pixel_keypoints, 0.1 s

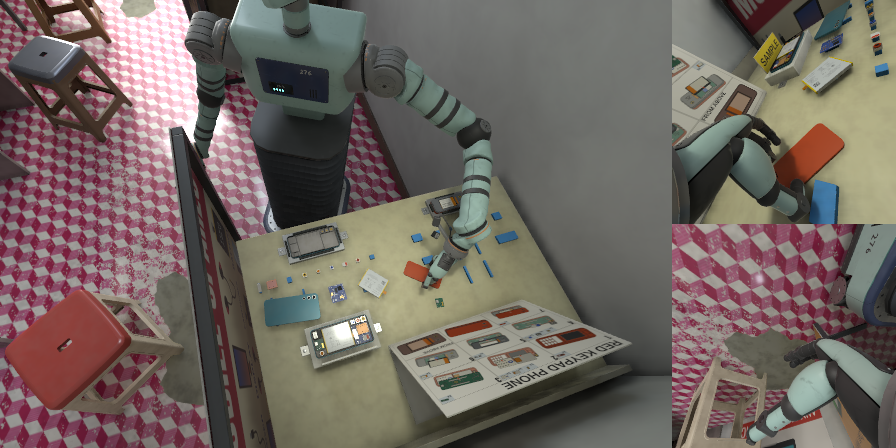R -645 -131 1445, -66 74 -9, 44 48 76, 81, tips 13 -10 103, 18 89 104, 3 90 105. L 262 146 967, -15 38 91, 44 -80 41, 33, tips 13 -8 92, 13 -71 93, 5 -36 62. Base. Camera 1759, 6 -42 -91

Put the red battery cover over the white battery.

R370423500342444500360463500 L606559511590566508585585512t500500500i500500500m500500499 B500500500
